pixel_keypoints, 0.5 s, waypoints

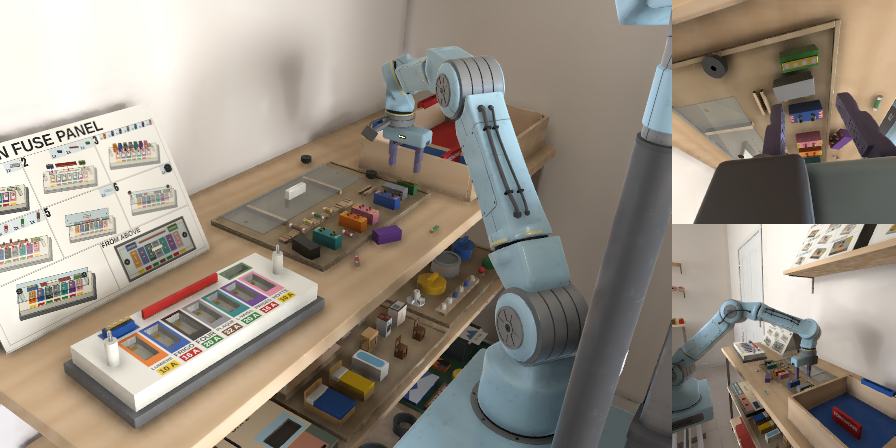R 134 -145 1548, -5 89 46, 82 30 -49, 52. Base. Camera 677, 5 -88 -47

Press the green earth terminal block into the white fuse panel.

R567342521549409521576421521 B500500500
